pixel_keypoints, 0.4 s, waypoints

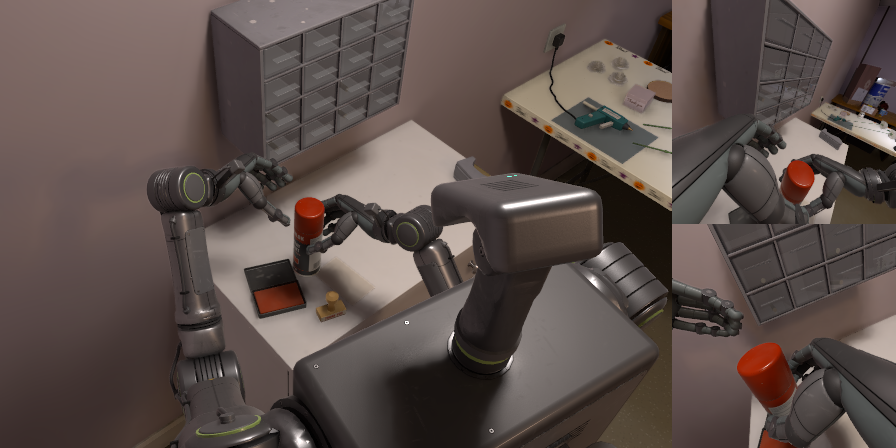R -54 23 1384, -82 49 30, -18 -72 67, 56, tips 17 19 148, 25 92 149, 4 93 149, -15 87 144, -33 89 130. L -102 -50 1272, 69 46 57, 5 75 -66, 91, tips 18 -1 148, 25 -110 150, 5 -110 149, -15 -111 145, -33 -113 128. Camera 1209, 5 -69 -73

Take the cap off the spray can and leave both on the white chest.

R516477492471537493466505486t502519497i499491499m500493499r500498500l500500500 L408402505453487500455424506t500500500i500500500m500500500r500500500l500499500
